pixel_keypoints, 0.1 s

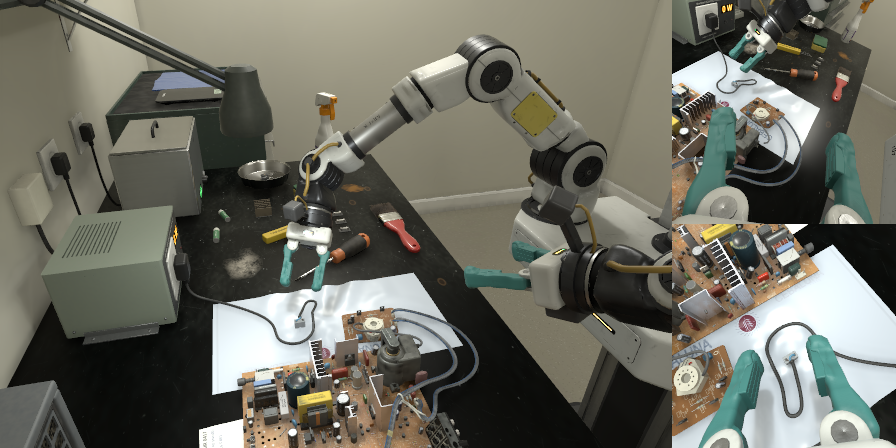R -57 93 753, -16 96 -22, -99 -15 6, 36. L 190 47 528, -54 -6 84, 81 -31 50, 72. Camera 543, -2 -87 -49

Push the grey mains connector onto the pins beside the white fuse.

R474482493476590495444581494 L767583500685539500635580500
